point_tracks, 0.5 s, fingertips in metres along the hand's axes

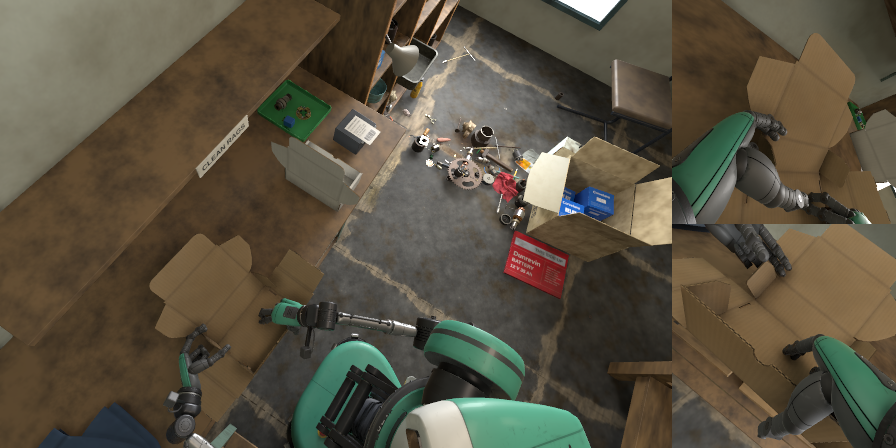R -172 311 1101, -24 49 84, -92 -38 -4, 96, tips 16 -7 124, 24 104 125, 7 105 125, -10 40 66, -21 39 59. L -336 316 990, 58 -58 57, 81 41 -41, 81, tips 15 1 125, 23 -95 125, 7 -95 125, -10 -40 66, -21 -39 60. Base. Camera 1965, 13 -37 -92
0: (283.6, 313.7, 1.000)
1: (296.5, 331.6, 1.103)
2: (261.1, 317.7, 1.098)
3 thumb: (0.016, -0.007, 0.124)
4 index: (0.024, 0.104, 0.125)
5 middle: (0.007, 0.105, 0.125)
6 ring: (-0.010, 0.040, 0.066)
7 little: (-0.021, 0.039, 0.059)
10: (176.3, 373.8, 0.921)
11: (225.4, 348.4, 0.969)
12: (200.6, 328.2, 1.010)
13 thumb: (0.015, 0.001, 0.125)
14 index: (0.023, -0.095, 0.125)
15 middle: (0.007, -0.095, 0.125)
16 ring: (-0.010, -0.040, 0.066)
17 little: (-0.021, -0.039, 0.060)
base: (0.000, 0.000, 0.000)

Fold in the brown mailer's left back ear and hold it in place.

0: (282.4, 313.8, 1.012)
1: (295.2, 331.6, 1.112)
2: (264.3, 319.9, 1.112)
4 index: (0.024, 0.105, 0.124)
5 middle: (0.006, 0.096, 0.127)
10: (196.0, 388.3, 0.935)
11: (240.9, 357.5, 0.981)
12: (212.3, 338.2, 1.007)
15 middle: (0.006, -0.094, 0.125)
16 ring: (-0.010, -0.041, 0.066)
17 little: (-0.021, -0.039, 0.059)
